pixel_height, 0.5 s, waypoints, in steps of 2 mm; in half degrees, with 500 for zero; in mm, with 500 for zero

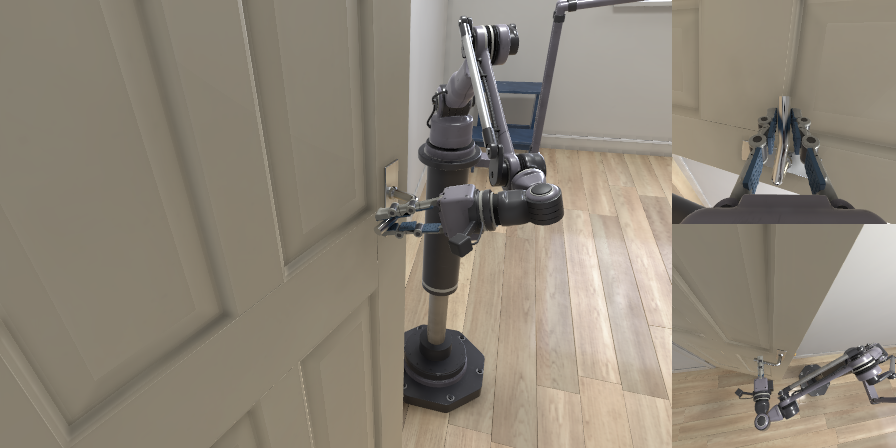R 62 428 655, -91 27 32, -26 -96 9, 18. Camera 1448, -4 55 84, 100 7 0

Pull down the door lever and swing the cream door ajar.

R390220510499500501547
